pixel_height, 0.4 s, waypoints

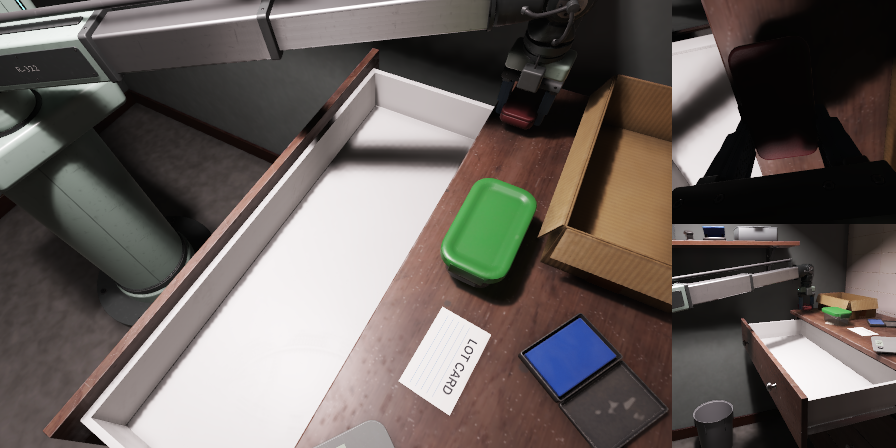R 293 559 582, 0 100 0, 85 0 -52, 60. Camera 757, -7 84 53, 100 9 0

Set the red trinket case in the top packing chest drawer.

R511093223500500500497
